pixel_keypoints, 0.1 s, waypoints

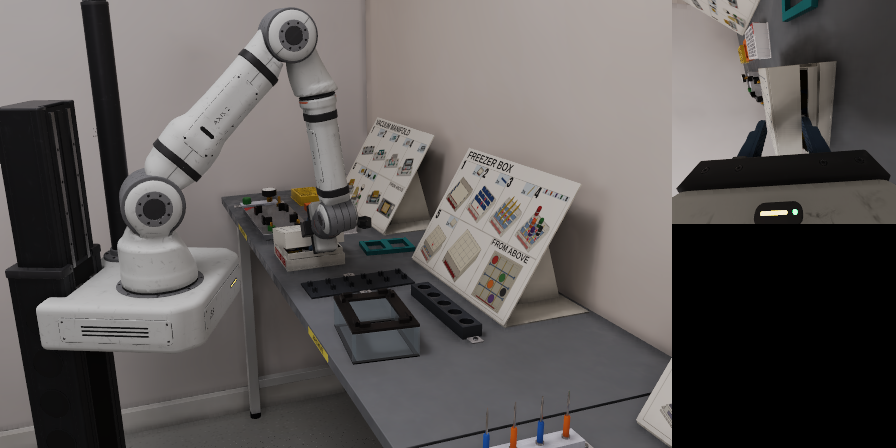R -57 26 1607, -27 20 94, 16 97 -16, 51. Base. Camera 1410, -3 -96 -28

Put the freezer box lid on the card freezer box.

R488506500473498500478542499 B499500500
